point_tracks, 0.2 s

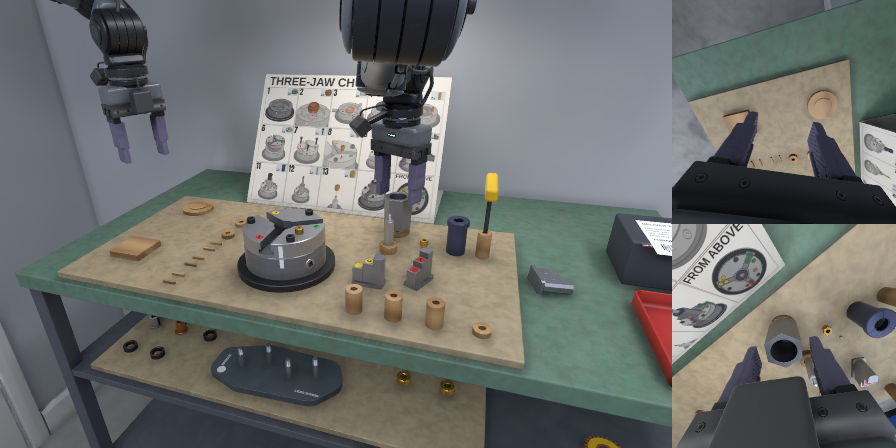R 113 -59 786, 2 90 43, 70 29 -65, 61. L -363 -137 823, 2 90 43, 69 -33 65, 62. Base. Camera 382, -2 -90 -43
0: (400.2, 124.0, 0.734)
1: (380.1, 185.2, 0.812)
2: (416.0, 196.1, 0.759)
10: (128.9, 84.7, 0.772)
11: (163.6, 146.0, 0.850)
12: (121.5, 155.5, 0.797)
base: (0.000, 0.000, 0.000)

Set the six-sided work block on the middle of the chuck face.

0: (399.8, 133.4, 0.741)
1: (380.3, 193.0, 0.820)
2: (415.1, 204.8, 0.765)
10: (129.0, 84.8, 0.772)
11: (163.7, 146.1, 0.850)
12: (121.6, 155.5, 0.797)
